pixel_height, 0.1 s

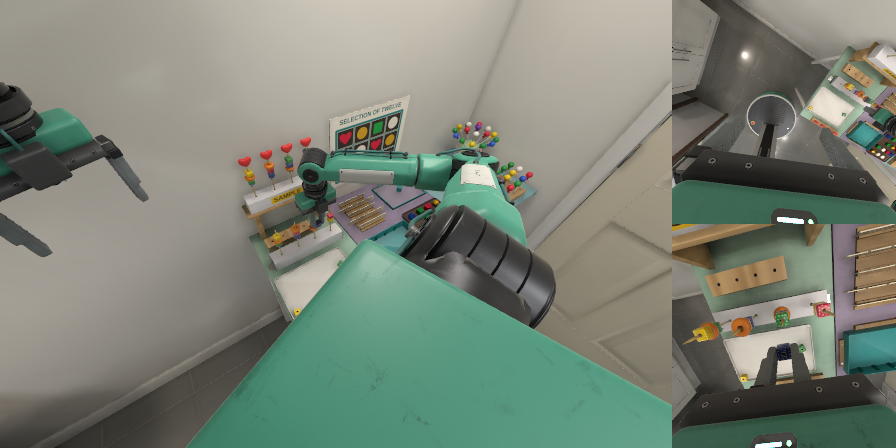R -58 595 533, -1 100 0, 85 1 52, 20. L -323 248 230, 0 100 0, 59 0 80, 110. Camera 774, 0 75 66, 100 0 0

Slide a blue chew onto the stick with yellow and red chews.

R323205206501499500498 L092216526
